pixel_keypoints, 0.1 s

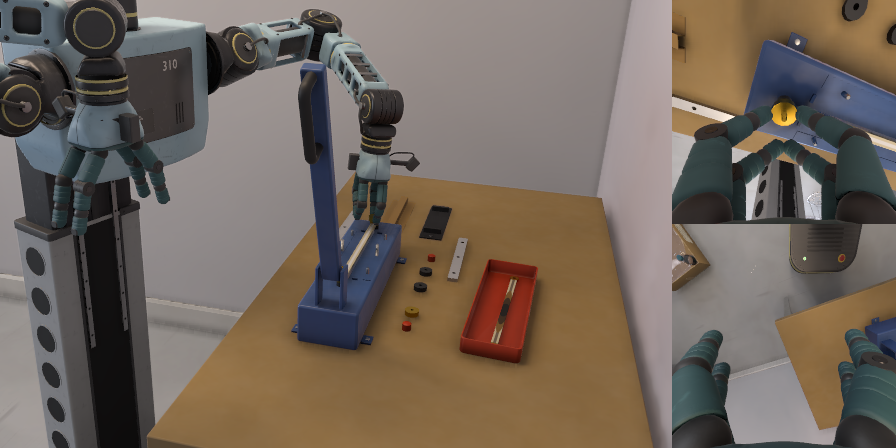R -279 -24 914, -3 92 38, 57 -30 77, 112, tips 19 -66 131, 19 66 131, -19 66 131, -19 -66 131. L 61 -20 1468, -12 92 37, 10 38 -92, 19, tips 19 17 131, 19 -18 131, -19 -7 128, -19 7 128. Base. Camera 640, 3 -92 -38

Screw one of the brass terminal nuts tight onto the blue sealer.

R270330500 L537398503527484513533478501t500492497i500514495m500502499r500498499 B500500500
